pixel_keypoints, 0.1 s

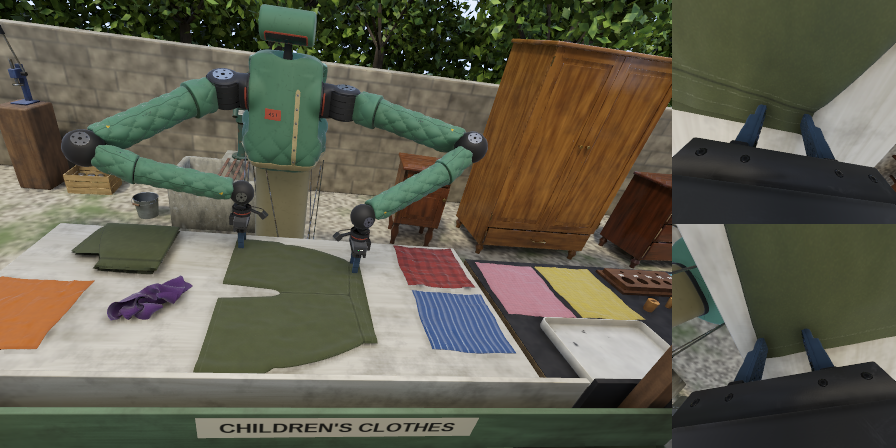R -366 66 1336, -13 87 48, 9 50 -86, 49. L 68 155 1287, -12 87 49, -9 -50 86, 49. Base. Camera 1565, 12 -87 -48

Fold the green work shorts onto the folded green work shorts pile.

R406485501407518501405532501 L522521501516553501518569501 B500500500
